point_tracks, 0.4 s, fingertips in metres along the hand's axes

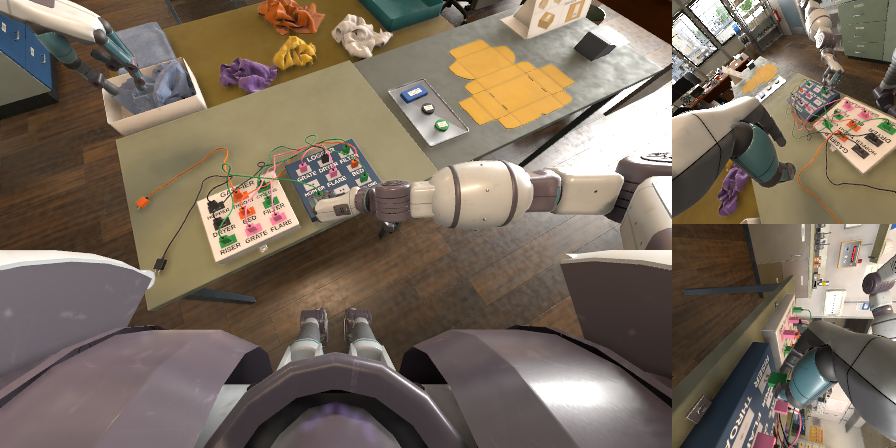R -49 -82 692, -39 -43 82, -88 43 -19, 9, tips 23 36 153, 24 76 155, 9 56 79. L -462 -305 487, -1 36 93, -96 24 -11, 19, tips 21 -31 153, 22 -86 155, 9 -55 93. Base. Head 0 69. Camera 695, 0 -36 -93
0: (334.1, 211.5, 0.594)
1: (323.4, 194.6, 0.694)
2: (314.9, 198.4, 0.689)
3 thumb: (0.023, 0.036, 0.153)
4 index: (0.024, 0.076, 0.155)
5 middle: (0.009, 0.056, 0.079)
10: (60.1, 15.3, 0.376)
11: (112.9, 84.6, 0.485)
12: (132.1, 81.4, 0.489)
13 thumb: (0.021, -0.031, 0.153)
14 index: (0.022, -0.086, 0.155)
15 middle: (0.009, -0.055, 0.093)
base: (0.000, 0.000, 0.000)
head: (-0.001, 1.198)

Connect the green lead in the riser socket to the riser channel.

0: (333.1, 212.0, 0.597)
1: (322.0, 195.4, 0.697)
2: (316.1, 197.8, 0.693)
3 thumb: (0.026, 0.054, 0.148)
4 index: (0.027, 0.057, 0.149)
10: (60.3, 15.4, 0.376)
11: (112.9, 84.7, 0.485)
12: (132.4, 81.5, 0.490)
13 thumb: (0.021, -0.030, 0.154)
